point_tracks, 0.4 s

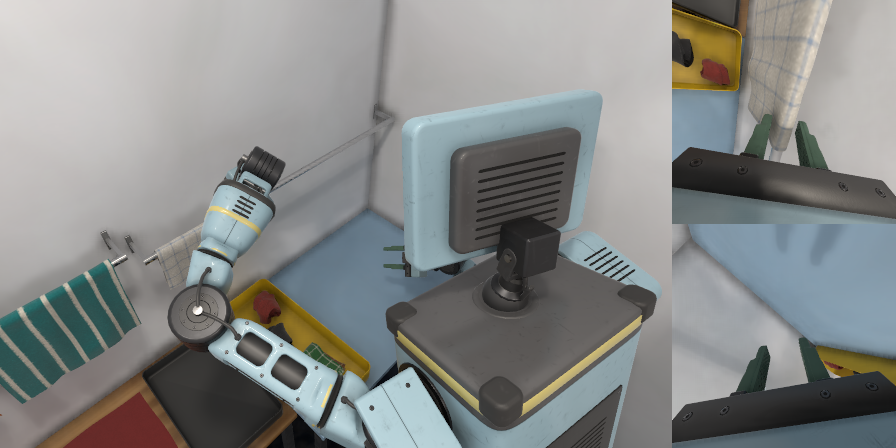R 160 102 1279, -75 5 66, -1 100 -8, 40. L -234 -40 1005, -43 33 84, -60 -80 1, 33. Base. Camera 1099, 2 -72 -70
0: (422.1, 256.7, 1.200)
1: (387.3, 246.6, 1.281)
2: (387.3, 266.3, 1.277)
10: (250.5, 186.0, 0.904)
11: (231.0, 197.3, 1.005)
12: (244.1, 215.1, 1.005)
base: (0.000, 0.000, 0.000)

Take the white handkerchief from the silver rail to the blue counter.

10: (250.5, 186.2, 0.904)
11: (231.8, 198.5, 1.006)
12: (243.4, 214.2, 1.005)
